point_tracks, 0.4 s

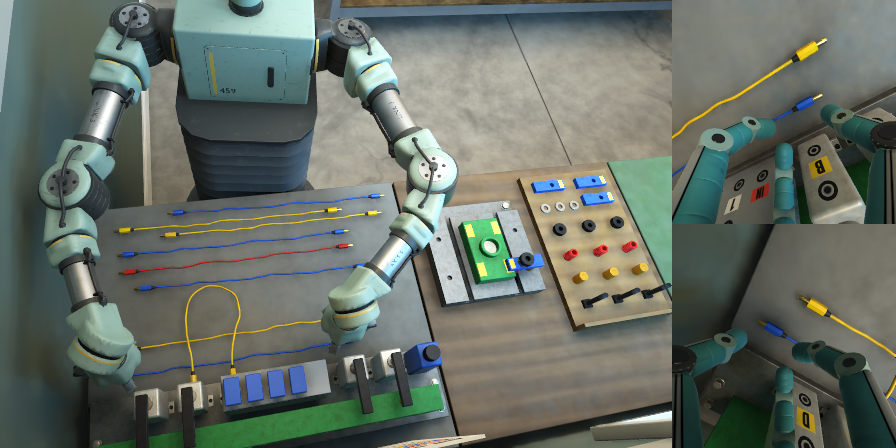R -436 295 980, -26 43 86, 95 -5 31, 38, tips 0 -47 146, 15 9 147, -15 9 147. L 8 237 1066, -10 41 91, 98 -12 16, 38, tips 0 47 147, 15 -9 147, -15 -9 146. Base. Camera 1134, 13 -42 -90
0: (110.4, 358.0, 0.876)
1: (102.6, 371.5, 0.971)
2: (134.2, 367.5, 0.989)
3: (0.000, -0.047, 0.146)
4: (0.015, 0.009, 0.147)
5: (-0.015, 0.009, 0.147)
10: (344.9, 318.4, 0.958)
11: (351.4, 329.2, 1.071)
12: (325.3, 333.4, 1.062)
13: (0.000, 0.047, 0.147)
14: (0.015, -0.009, 0.147)
15: (-0.015, -0.009, 0.146)
base: (0.000, 0.000, 0.000)

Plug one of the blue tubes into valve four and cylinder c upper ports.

0: (103.3, 360.6, 0.874)
1: (102.7, 373.1, 0.974)
2: (134.1, 368.5, 0.988)
3: (0.000, -0.046, 0.147)
10: (345.0, 322.2, 0.962)
11: (351.6, 332.7, 1.075)
12: (325.5, 336.9, 1.066)
